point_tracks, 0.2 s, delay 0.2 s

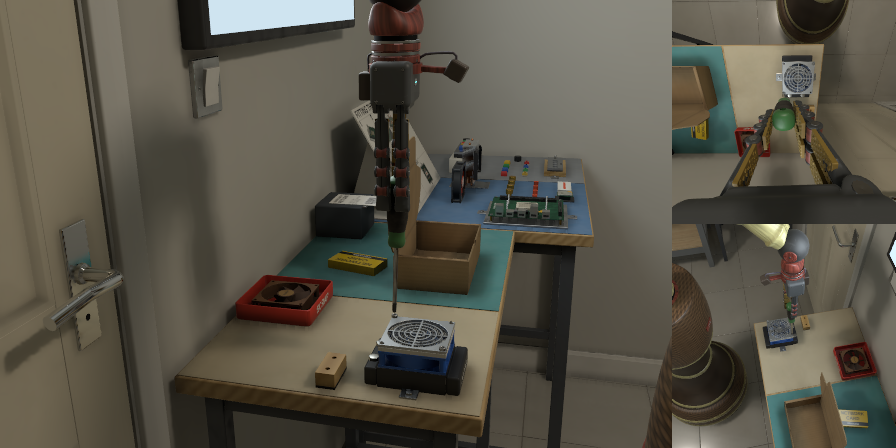R 82 -44 955, 3 95 31, -25 30 -92, 31. Camera 506, -3 -95 -30
0: (394.7, 103.9, 0.918)
1: (397.8, 186.5, 0.978)
2: (391.4, 196.1, 0.932)

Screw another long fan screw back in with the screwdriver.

0: (394.4, 104.4, 0.919)
1: (384.8, 188.8, 0.971)
2: (403.7, 194.3, 0.941)
